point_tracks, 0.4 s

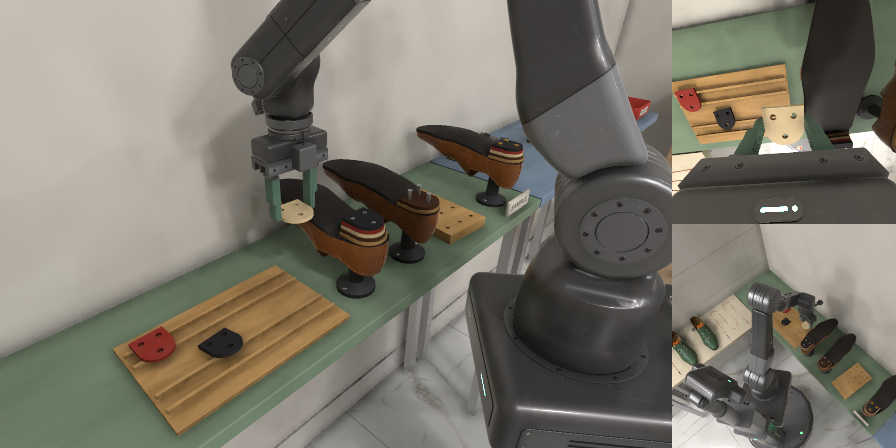R -70 -29 742, -1 87 50, 75 -32 57, 56. Camera 519, 0 -86 -50
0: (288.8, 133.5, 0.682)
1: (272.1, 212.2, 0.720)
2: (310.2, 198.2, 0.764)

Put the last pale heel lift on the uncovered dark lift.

0: (347.7, 109.6, 0.705)
1: (331.8, 186.6, 0.746)
2: (360.7, 175.2, 0.784)
